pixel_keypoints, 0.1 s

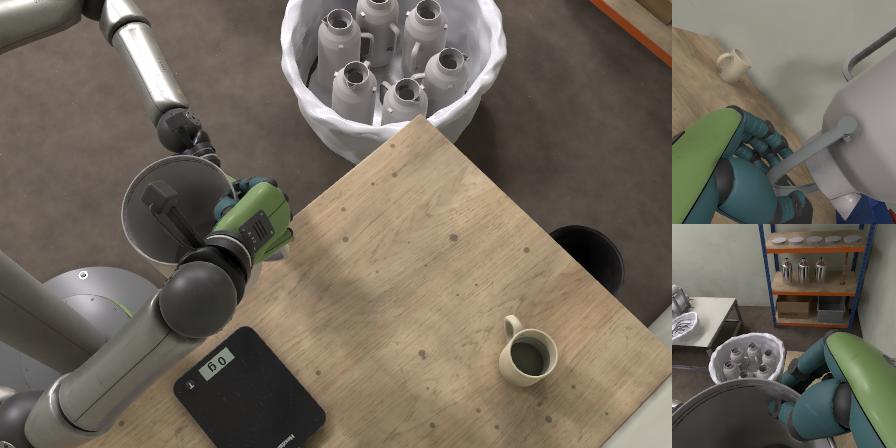R -120 -37 944, -35 -23 91, 84 -51 20, 0, tips 15 40 124, 21 51 125, 5 52 125, -12 49 121, -28 49 110. L -170 35 1219, -8 96 -28, -100 -7 3, 30, tips 15 -25 124, 21 -70 126, 4 -70 125, -12 -70 122, -28 -72 109. Camera 2232, -1 -36 -93

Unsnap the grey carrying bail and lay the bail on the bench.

R427485499391460499409445500t509543471i497473484m500490494r501493496 L400425500375530500408534500t500500500i500500500m500500500r500500500l500499500
